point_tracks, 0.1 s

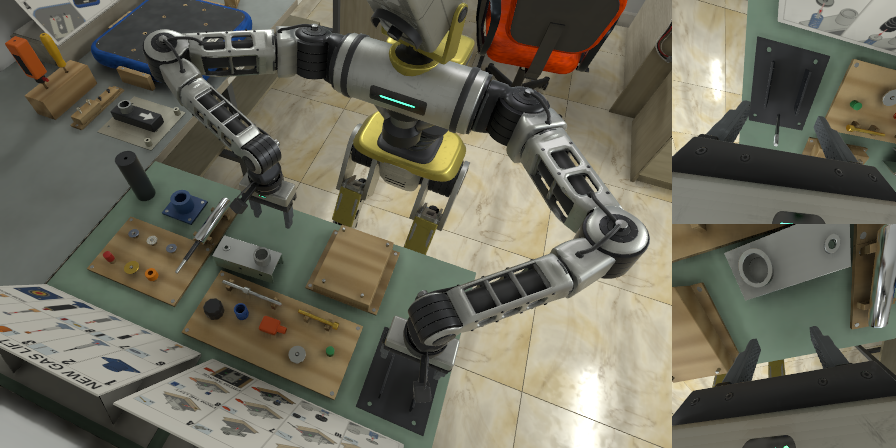R -147 -16 988, -1 57 82, -92 -32 21, 70. L 139 253 779, -1 56 83, -92 -32 21, 90. Base. Camera 1665, 1 -56 -83
0: (265.9, 182.9, 0.889)
1: (289.6, 222.2, 0.978)
2: (255.1, 209.9, 0.997)
10: (422.3, 338.7, 0.680)
11: (382.3, 349.3, 0.791)
12: (439.8, 372.5, 0.768)
base: (0.000, 0.000, 0.000)

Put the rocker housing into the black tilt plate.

0: (258.4, 198.6, 0.860)
1: (283.8, 236.7, 0.952)
2: (247.7, 224.7, 0.968)
10: (418.8, 346.2, 0.708)
11: (380.6, 355.4, 0.818)
12: (436.0, 378.0, 0.795)
